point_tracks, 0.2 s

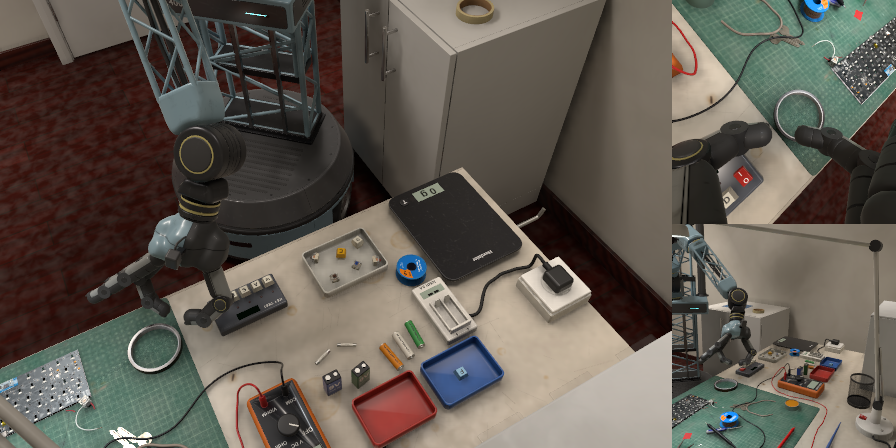R -257 149 959, -26 92 29, -96 -29 4, 23, tips 0 -25 158, 30 123 158, 0 21 160, -30 123 158. Camera 1657, -3 -62 -78
0: (189.3, 248.1, 0.924)
1: (187.5, 319.9, 0.958)
2: (162.1, 312.0, 0.960)
3: (0.000, -0.025, 0.158)
4: (0.030, 0.123, 0.158)
5: (0.000, 0.021, 0.160)
6: (-0.030, 0.123, 0.158)

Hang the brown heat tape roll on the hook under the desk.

0: (190.8, 254.4, 0.924)
1: (189.1, 326.1, 0.959)
2: (164.4, 317.7, 0.963)
4: (0.030, 0.125, 0.157)
5: (0.000, 0.022, 0.161)
6: (-0.030, 0.125, 0.157)
